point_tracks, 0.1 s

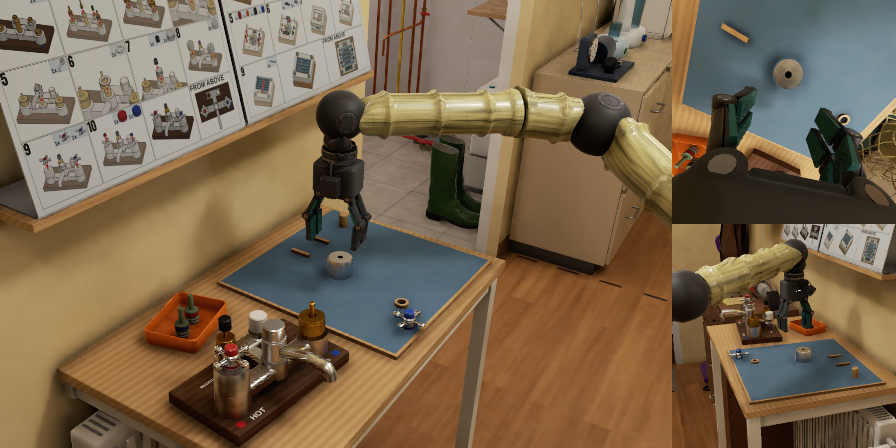R 0 18 1396, -4 89 46, 93 20 -32, 76. Base. Camera 781, 3 -89 -46
0: (337.5, 173.5, 1.341)
1: (311.4, 227.3, 1.412)
2: (359.2, 238.1, 1.381)
base: (0.000, 0.000, 0.000)

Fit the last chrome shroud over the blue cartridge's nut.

0: (340.1, 175.5, 1.379)
1: (312.7, 232.0, 1.434)
2: (363.0, 234.0, 1.434)
